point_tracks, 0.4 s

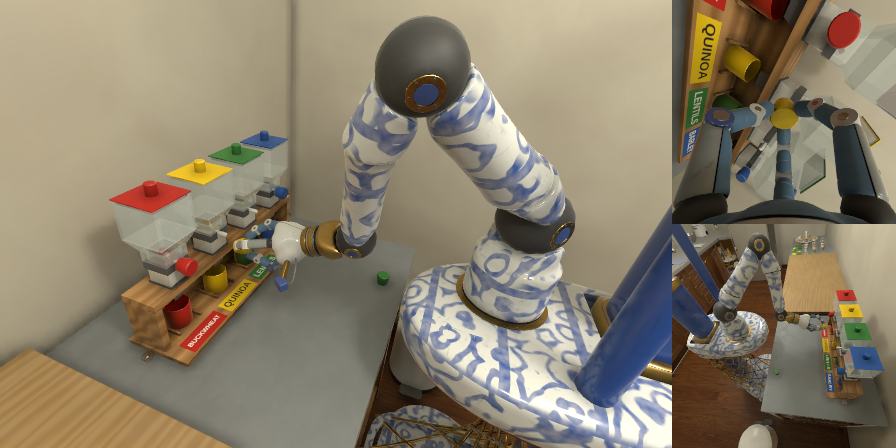R -188 47 728, -90 8 44, -26 -89 -37, 27, tips 0 -21 145, 18 11 145, -19 11 146. Base. Camera 609, 7 -86 -51
0: (294.2, 241.4, 0.676)
1: (250.6, 254.2, 0.737)
2: (242.7, 235.3, 0.720)
3: (0.000, -0.021, 0.145)
4: (0.018, 0.011, 0.145)
5: (-0.019, 0.011, 0.146)
base: (0.000, 0.000, 0.000)

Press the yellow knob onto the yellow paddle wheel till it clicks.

0: (291.3, 252.0, 0.706)
1: (242.8, 247.1, 0.751)
2: (240.9, 234.6, 0.735)
3: (0.000, 0.007, 0.129)
4: (-0.014, -0.008, 0.120)
5: (0.015, -0.012, 0.118)
